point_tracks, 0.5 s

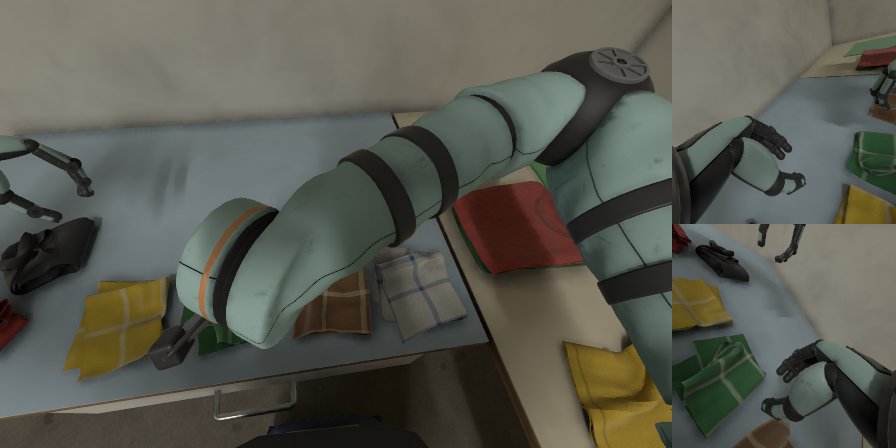R -110 61 360, -3 56 83, -48 -73 48, 33, tips 13 17 104, 18 62 105, 3 62 106. L -337 -29 345, 35 65 68, -38 76 -53, 30, tips 12 -18 105, 18 -61 106, 3 -61 106. Base. Head -5 38. Camera 566, 3 -57 -82
0: (222.5, 216.4, 0.261)
1: (257.9, 287.0, 0.347)
2: (244.2, 254.0, 0.373)
3: (0.013, 0.017, 0.104)
4: (0.018, 0.062, 0.105)
5: (0.003, 0.062, 0.106)
10: (-61.0, 111.8, 0.263)
11: (47.3, 214.9, 0.331)
12: (83.0, 186.4, 0.358)
13: (0.012, -0.018, 0.105)
14: (0.018, -0.061, 0.106)
15: (0.003, -0.061, 0.106)
base: (0.000, 0.000, 0.000)
head: (-0.087, 0.664)

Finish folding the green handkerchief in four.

0: (162.7, 233.7, 0.268)
1: (208.9, 299.7, 0.354)
2: (204.7, 264.0, 0.382)
3: (0.013, 0.016, 0.104)
5: (0.003, 0.061, 0.106)
10: (-76.5, 100.2, 0.265)
11: (43.8, 201.8, 0.329)
12: (75.6, 174.0, 0.357)
13: (0.012, -0.019, 0.105)
14: (0.018, -0.060, 0.106)
15: (0.003, -0.060, 0.106)
